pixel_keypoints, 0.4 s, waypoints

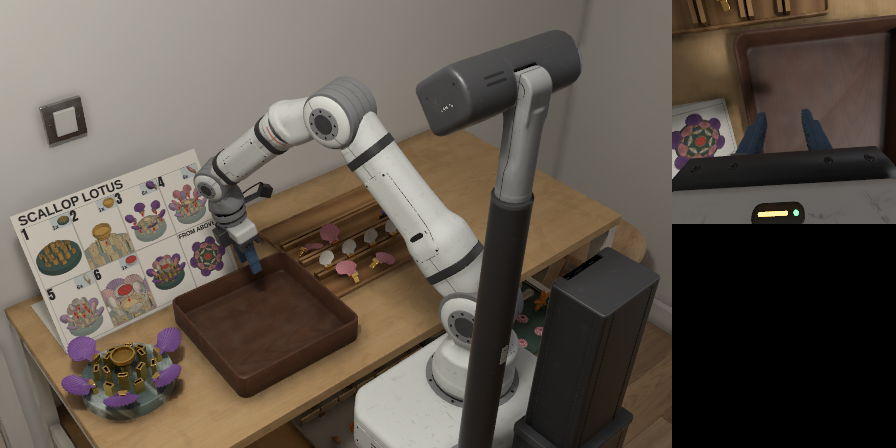R -184 80 1739, 23 76 61, 57 41 -71, 43. Base. Camera 1205, 0 -81 -59

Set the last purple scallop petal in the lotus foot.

R446441561451502552464518551 B500500500
